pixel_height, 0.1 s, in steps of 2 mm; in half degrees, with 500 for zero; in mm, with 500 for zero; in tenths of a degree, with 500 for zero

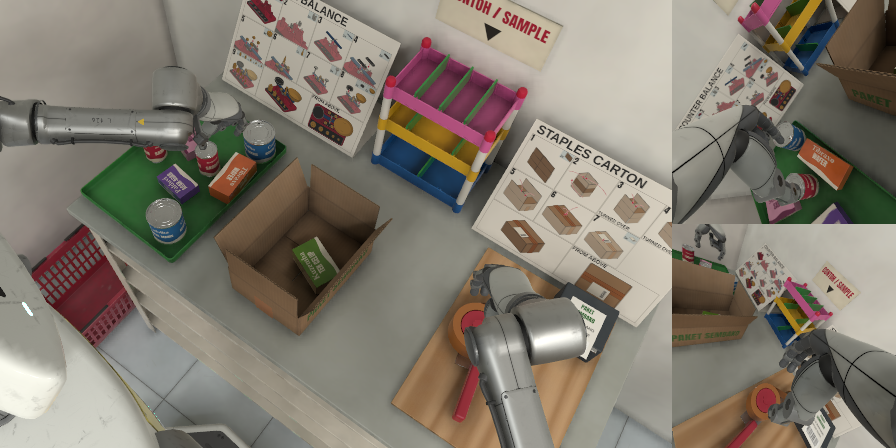R 302 901 370, 0 100 0, 2 0 100, 59, tips 12 13 134, 25 88 136, 7 89 136, -12 89 131. L -185 1023 805, -20 98 6, -78 -12 -62, 45, tips 12 -9 134, 16 -93 136, 7 -47 80, -11 -43 71. Base. Camera 2024, 6 86 51, 100 -6 0

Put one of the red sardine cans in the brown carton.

R482310561500500500501t500500500i500500500r500500500 L207133487507500504499t500500500i500500500m500500500r500500500 B500500500
